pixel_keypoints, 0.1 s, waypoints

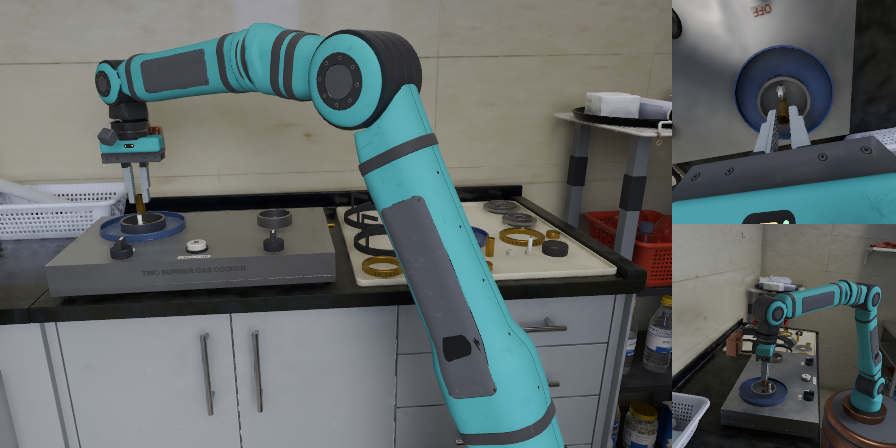R -400 -56 1065, 2 95 30, -99 5 -9, 16. Camera 402, -2 -95 -30

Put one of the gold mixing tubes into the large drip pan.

R296375502311463502297464502
